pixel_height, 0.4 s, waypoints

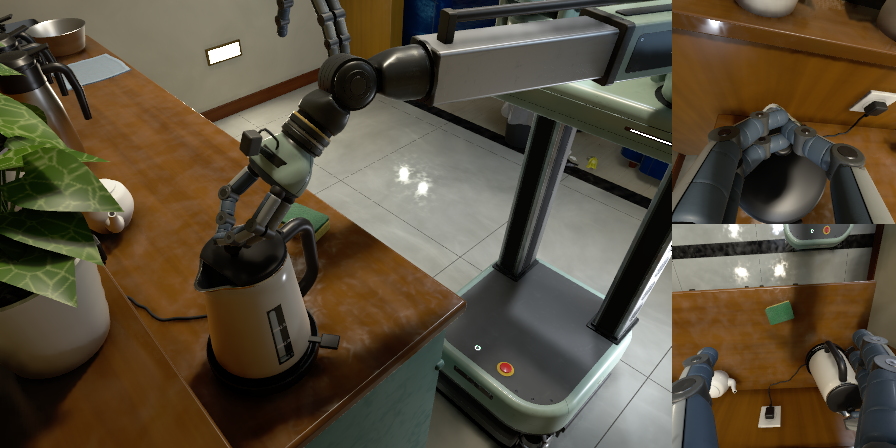R -54 278 780, 0 100 0, 65 0 -76, 126, tips 0 -75 146, 12 74 147, -12 74 147. L -156 407 460, -65 62 -43, -63 -14 76, 0, tips 0 6 144, 12 -4 146, -12 -1 143. Camera 670, -3 65 76, 100 4 0

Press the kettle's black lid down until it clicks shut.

R306039391500500500500 L261220285502502496500t500499499i500500500m500496503
